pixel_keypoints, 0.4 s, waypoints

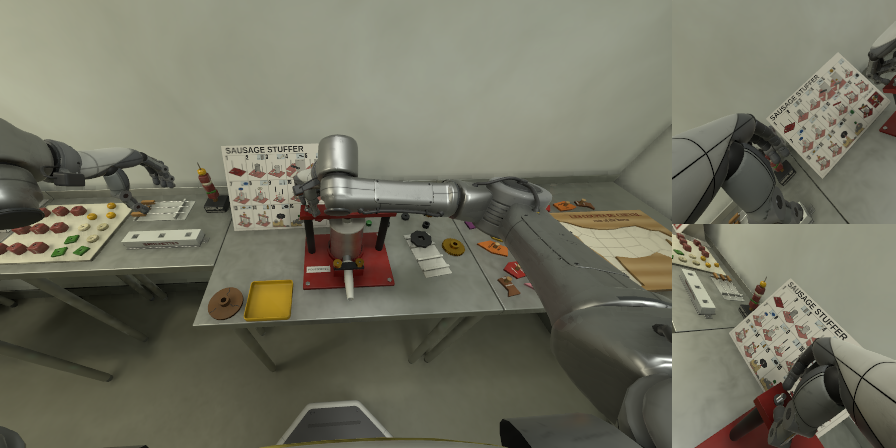R -79 -45 636, -5 68 73, -54 -63 55, 12, tips 16 31 122, 18 71 124, 7 47 79, -11 43 71. L -404 -65 511, 4 56 83, -21 82 -54, 60, tips 12 -13 134, 25 -89 135, 7 -89 136, -11 -90 132. Base. Head -3 46. Camera 638, 0 -69 -72

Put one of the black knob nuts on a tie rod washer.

R469416490474477487467464495t500500500i500499500m500500500r500500500 L274388502308476499331436501t500501500m500499500r500500500 B500500500 E499500
